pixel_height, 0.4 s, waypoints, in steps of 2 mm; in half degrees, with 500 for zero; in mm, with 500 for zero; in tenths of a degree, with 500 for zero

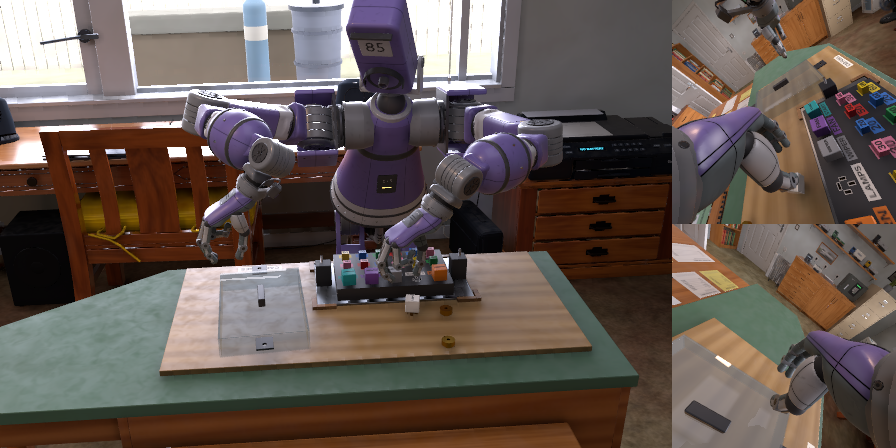R -238 652 1307, 0 100 0, -99 0 -14, 35, tips 15 22 124, 24 72 125, 7 72 126, -10 40 66. L 118 684 1278, 0 100 -1, 96 0 28, 41, tips 15 -19 124, 23 -74 126, 6 -74 125, -10 -40 66. Base. Camera 1633, -1 41 91, 100 2 0

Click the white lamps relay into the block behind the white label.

R225253491500500500501t500500500m500500500r500500499 L413289459500550500501t500501500m500499499r500500500
